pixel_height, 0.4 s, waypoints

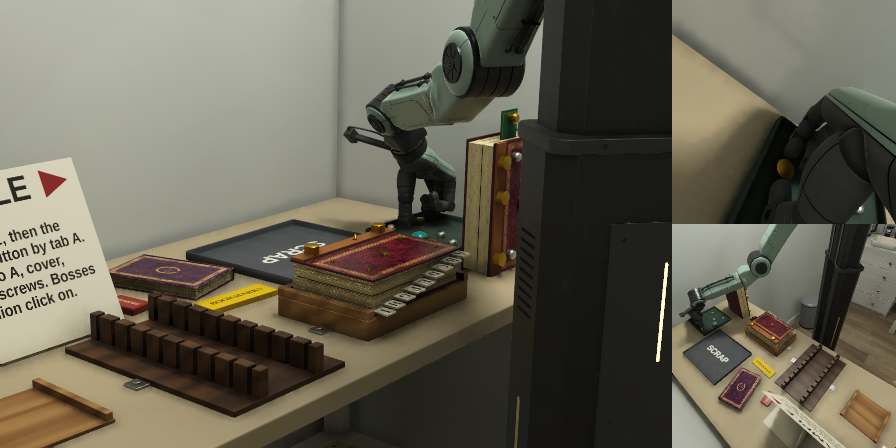R 164 530 2002, 0 100 0, 65 0 76, 16, tips 22 32 128, 23 81 131, 8 52 89, -13 48 79. Base. Camera 535, 0 26 97, 100 -1 0

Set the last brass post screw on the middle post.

R420226001500500500499t500502500i500498500m500501499r500500500 B500500500
